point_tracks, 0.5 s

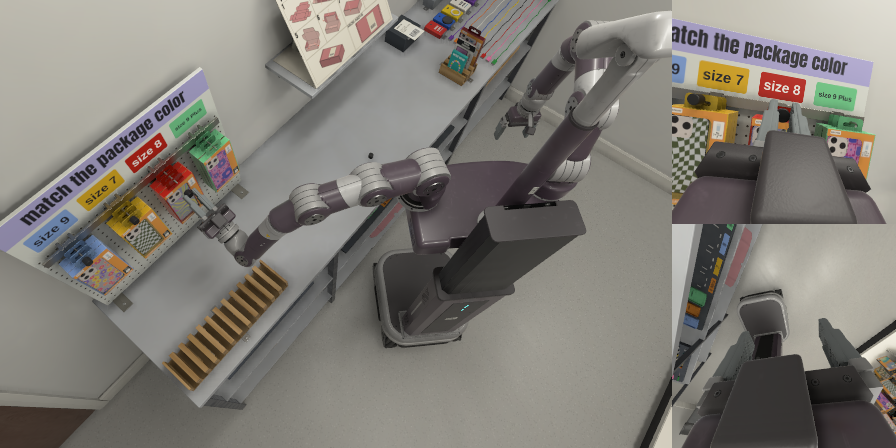R 619 -319 1503, -2 42 91, 99 -8 6, 94. L -396 -77 1167, -64 -72 -27, 64 -69 34, 18. Base. Camera 1435, 2 -42 -91
0: (525.0, 110.4, 1.394)
1: (494.8, 133.9, 1.499)
2: (526.1, 131.7, 1.506)
10: (221.5, 226.3, 1.199)
11: (195.7, 190.2, 1.173)
12: (185.1, 199.6, 1.160)
base: (0.000, 0.000, 0.000)

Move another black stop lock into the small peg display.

0: (525.0, 110.5, 1.394)
1: (494.8, 133.9, 1.499)
2: (526.1, 131.7, 1.506)
10: (218.8, 223.4, 1.201)
11: (190.5, 189.4, 1.172)
12: (184.9, 194.4, 1.165)
